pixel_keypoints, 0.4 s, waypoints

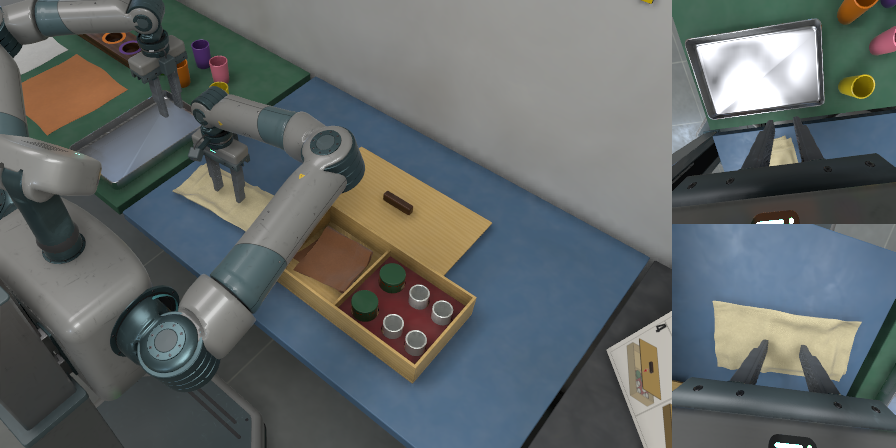R -259 -81 1533, 1 64 77, -83 -43 37, 58. L -408 -290 1560, 1 64 77, 65 -59 48, 35. Base. Camera 1153, -1 -64 -77

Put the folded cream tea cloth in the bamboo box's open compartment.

R387403508405465508383446506 L325264500 B500500500
